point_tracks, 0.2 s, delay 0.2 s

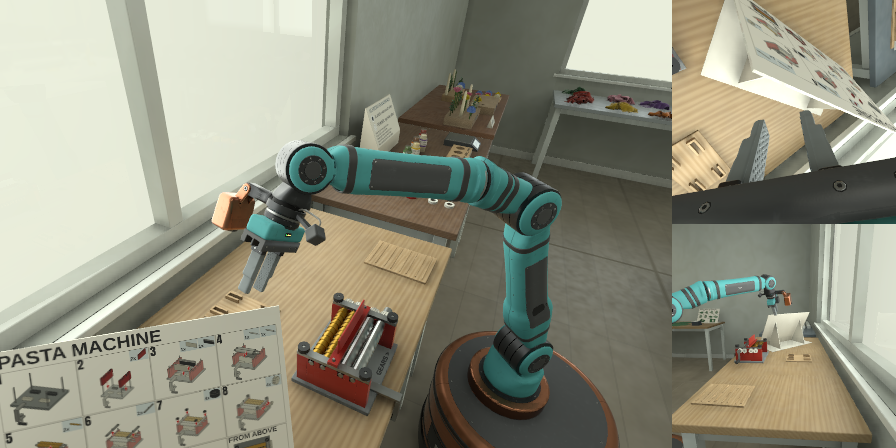R -144 106 676, -41 91 10, -41 -9 -91, 32. Base. Camera 740, 6 -85 -53
0: (279.6, 221.1, 0.664)
1: (261.3, 282.6, 0.699)
2: (243.2, 284.3, 0.652)
base: (0.000, 0.000, 0.000)

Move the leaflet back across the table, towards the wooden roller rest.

0: (243.8, 220.7, 0.646)
1: (208.8, 280.8, 0.664)
2: (201.4, 285.4, 0.608)
